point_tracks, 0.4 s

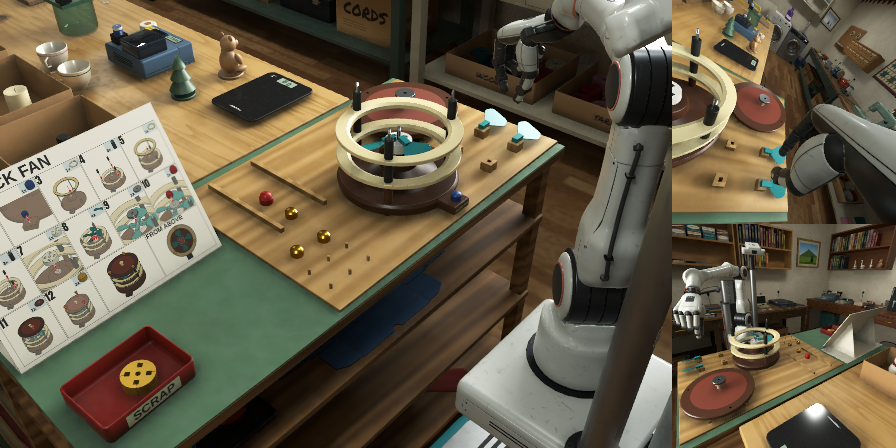R 372 -285 1497, 2 75 67, -45 -59 67, 10, tips 21 44 177, 22 89 178, 9 62 105, -14 57 94, -30 56 85. Base. Camera 883, -3 -78 -62
0: (519.0, 36.4, 1.417)
1: (514.8, 91.8, 1.487)
2: (506.1, 85.3, 1.507)
3: (0.021, 0.044, 0.177)
4: (0.022, 0.089, 0.178)
5: (0.009, 0.062, 0.105)
6: (-0.014, 0.057, 0.094)
7: (-0.030, 0.056, 0.085)
base: (0.000, 0.000, 0.000)

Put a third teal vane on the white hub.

0: (535.0, 53.8, 1.466)
1: (530.0, 106.3, 1.537)
2: (518.4, 100.9, 1.553)
3: (0.020, 0.044, 0.177)
7: (-0.031, 0.056, 0.084)
